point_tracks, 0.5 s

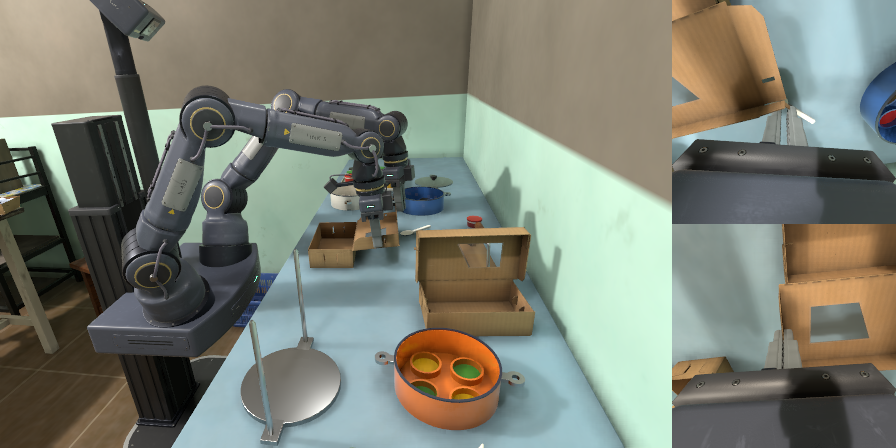R 96 39 895, 17 92 36, 12 -38 92, 0. L 182 -50 1086, 16 92 36, 45 -39 81, 7. Base. Camera 457, -6 -92 -38
0: (369.5, 191.0, 0.852)
1: (376.6, 241.9, 0.886)
2: (376.7, 238.2, 0.904)
10: (395.2, 163.4, 1.043)
11: (401.3, 203.4, 1.097)
12: (398.3, 206.8, 1.075)
base: (0.000, 0.000, 0.000)

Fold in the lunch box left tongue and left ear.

10: (398.9, 163.3, 1.040)
11: (405.1, 203.2, 1.094)
12: (401.0, 206.8, 1.073)
